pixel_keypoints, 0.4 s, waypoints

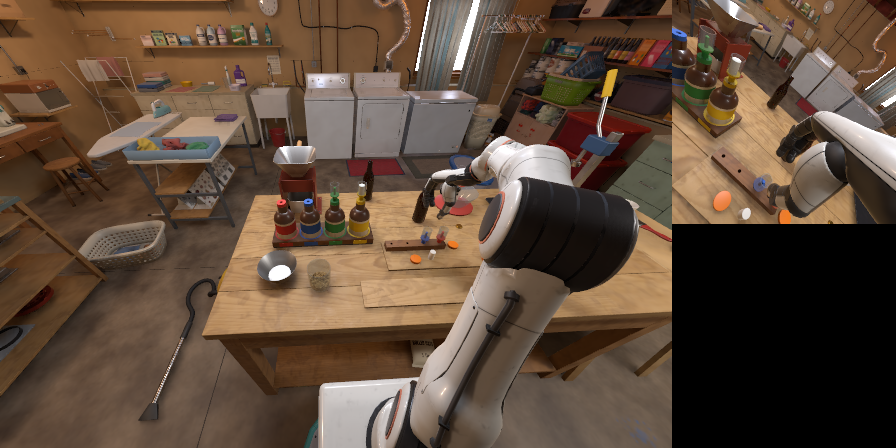R 364 -57 823, 0 74 67, -22 -65 73, 49, tips 22 31 176, 34 101 178, 8 102 178, -14 57 94, -30 56 85. Base. Camera 748, 0 -75 -66

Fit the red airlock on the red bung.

R624443558617490559608476547t500500500i500500500m500500500r500500500l500500500
